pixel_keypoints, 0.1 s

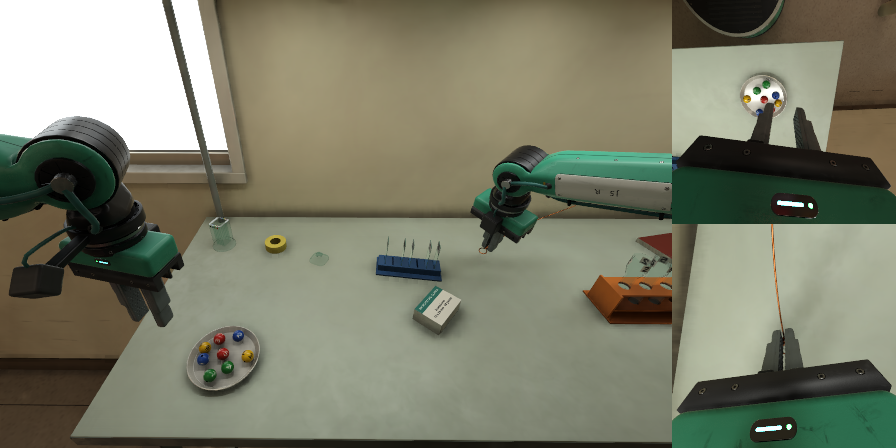R 346 45 712, 10 66 74, 57 58 -59, 4. L -241 115 413, -1 83 56, -97 -14 18, 27. Base. Head 1 35. Camera 500, 0 -82 -57

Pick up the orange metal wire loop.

R675483443648530457655538465 L281520500300625500331635500 B500500500 E501500
